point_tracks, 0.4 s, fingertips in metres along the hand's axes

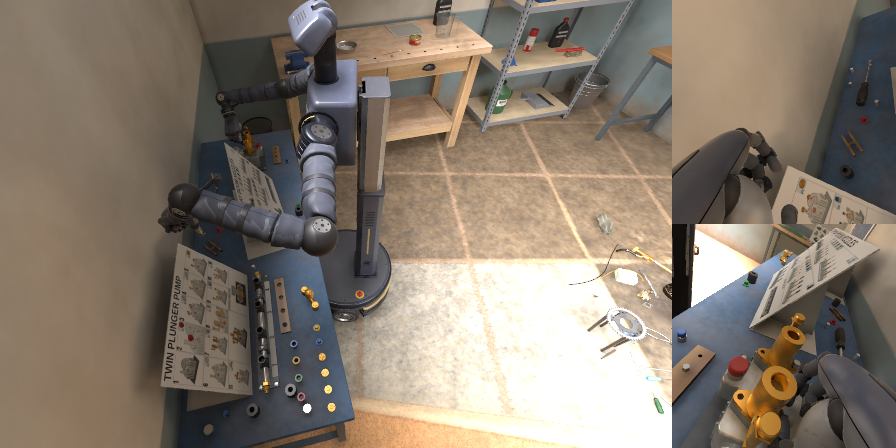R -461 -406 1607, 25 64 73, 15 72 -68, 4, tips 17 33 106, 19 58 107, 7 45 62, -10 43 56, -22 42 51. L -414 18 919, 3 63 77, 86 38 -35, 23, tips 17 -21 106, 16 -73 108, 6 -44 74, -10 -40 66, -21 -39 60. Base. Camera 1860, -4 -63 -77
0: (231.4, 121.1, 1.519)
1: (243.2, 140.7, 1.615)
2: (243.0, 143.3, 1.598)
3 thumb: (0.017, 0.033, 0.106)
4 index: (0.019, 0.058, 0.107)
5 middle: (0.007, 0.045, 0.062)
6 ring: (-0.010, 0.043, 0.056)
7 little: (-0.022, 0.042, 0.051)
10: (172.8, 200.4, 0.826)
11: (195.8, 232.0, 0.911)
12: (185.4, 226.2, 0.926)
13 thumb: (0.017, -0.021, 0.106)
14 index: (0.016, -0.073, 0.108)
15 middle: (0.006, -0.044, 0.074)
16 ring: (-0.010, -0.040, 0.066)
17 little: (-0.021, -0.039, 0.060)
base: (0.000, 0.000, 0.000)

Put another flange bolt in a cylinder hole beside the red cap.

0: (231.3, 120.6, 1.517)
1: (243.0, 140.0, 1.614)
2: (242.8, 143.0, 1.595)
3 thumb: (0.017, 0.031, 0.106)
4 index: (0.018, 0.064, 0.108)
5 middle: (0.007, 0.043, 0.072)
6 ring: (-0.010, 0.041, 0.060)
7 little: (-0.021, 0.040, 0.058)
10: (172.8, 200.3, 0.826)
11: (195.8, 232.0, 0.911)
12: (185.4, 226.2, 0.926)
